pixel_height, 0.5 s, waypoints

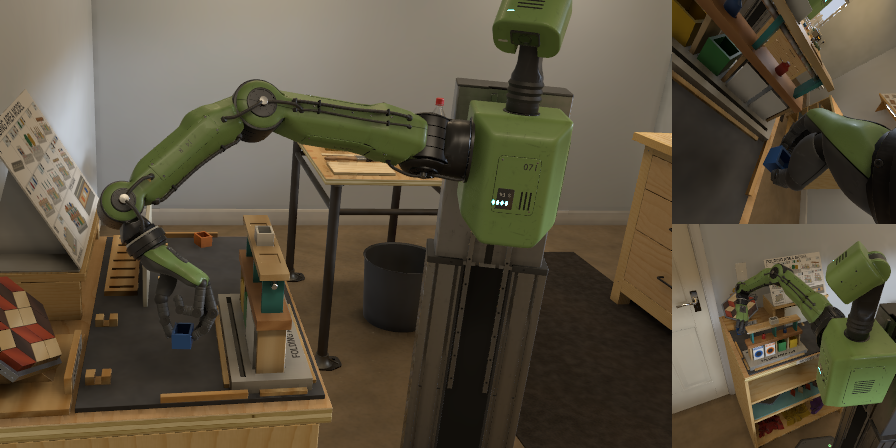R -199 581 1049, 3 94 -34, 100 -1 7, 26, tips 16 26 124, 21 68 125, 4 67 125, -10 40 67. Base. Camera 701, 3 34 94, 100 -8 0

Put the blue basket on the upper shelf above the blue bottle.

R183259242500500501485t500506499i500497499m500497499r500500500 B500500500
